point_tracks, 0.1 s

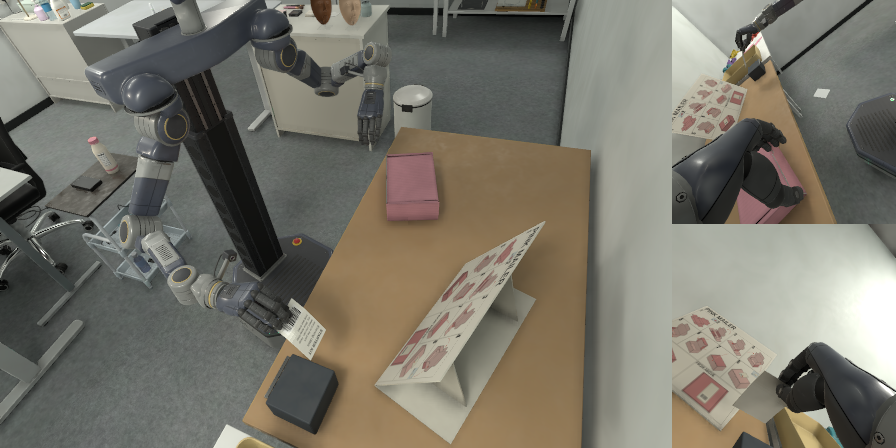R -106 189 815, 82 55 11, 41 -45 -80, 0, tips 14 44 122, 19 53 125, 4 53 125, -12 46 120, -28 50 109. L 104 -297 1292, 13 67 73, 31 -72 62, 71, tips 15 -5 124, 21 -90 125, 4 -93 126, -13 -91 121, -28 -96 107. Base. Camera 1694, -13 -68 -72
0: (234.2, 283.1, 0.802)
1: (282.3, 315.5, 0.823)
2: (285.3, 313.0, 0.807)
3: (0.014, 0.044, 0.122)
4: (0.019, 0.053, 0.125)
5: (0.004, 0.053, 0.125)
6: (-0.012, 0.046, 0.120)
7: (-0.028, 0.050, 0.109)
10: (363.9, 99.0, 1.204)
11: (370.3, 124.2, 1.320)
12: (363.1, 140.4, 1.264)
13: (0.015, -0.005, 0.124)
14: (0.021, -0.090, 0.125)
15: (0.004, -0.093, 0.126)
16: (-0.013, -0.091, 0.121)
17: (-0.028, -0.096, 0.107)
base: (0.000, 0.000, 0.000)

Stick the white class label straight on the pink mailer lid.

0: (245.0, 261.0, 0.819)
1: (291.5, 293.0, 0.845)
2: (294.9, 290.2, 0.830)
3: (0.019, 0.068, 0.110)
4: (0.020, 0.033, 0.115)
5: (0.005, 0.044, 0.120)
10: (364.0, 99.2, 1.204)
11: (369.5, 126.3, 1.312)
12: (364.1, 138.5, 1.270)
13: (0.015, -0.019, 0.124)
14: (0.021, -0.078, 0.125)
15: (0.004, -0.081, 0.126)
16: (-0.013, -0.079, 0.121)
17: (-0.028, -0.086, 0.109)
